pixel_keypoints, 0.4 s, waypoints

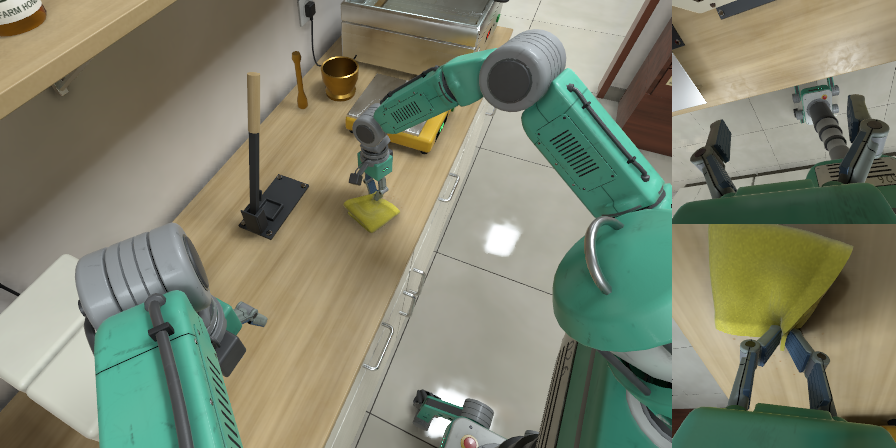R 105 -79 1053, 10 64 76, -64 -54 54, 7. L -132 173 477, 5 60 80, 48 -72 51, 116. Base. Camera 828, -4 -60 -80

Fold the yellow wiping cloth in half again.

R537395488540451491535447487 L356657499 B500500500
